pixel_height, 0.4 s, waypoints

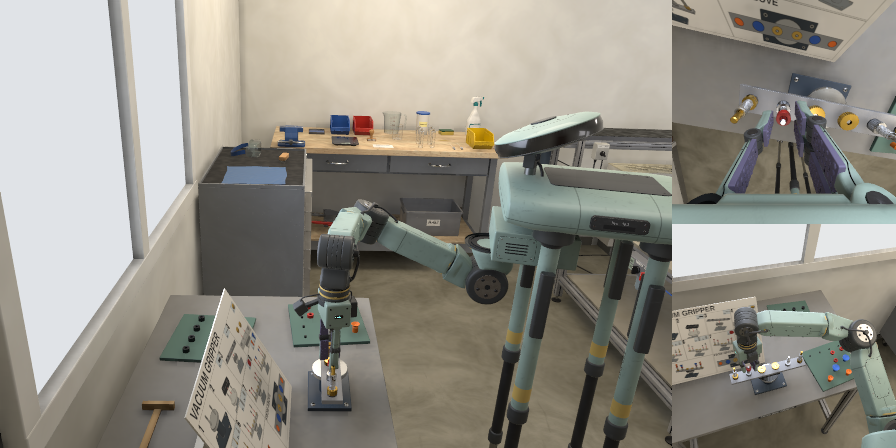R 18 706 1039, 0 100 0, -23 0 97, 27. Base. Camera 860, 1 36 93, 100 -4 0

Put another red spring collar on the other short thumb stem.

R330330202500500500500
